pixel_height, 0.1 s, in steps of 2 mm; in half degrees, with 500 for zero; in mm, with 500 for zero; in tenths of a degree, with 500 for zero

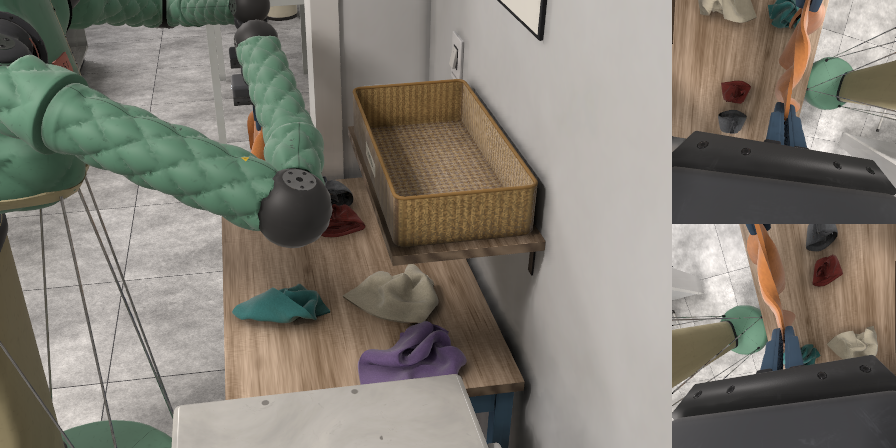R -180 724 1616, -4 95 31, 99 0 14, 5. L -199 726 1751, 4 94 -34, -99 0 -14, 3. Base. Camera 1871, -2 52 86, 100 3 0

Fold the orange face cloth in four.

R261122573500500500495 L258099573500500500499
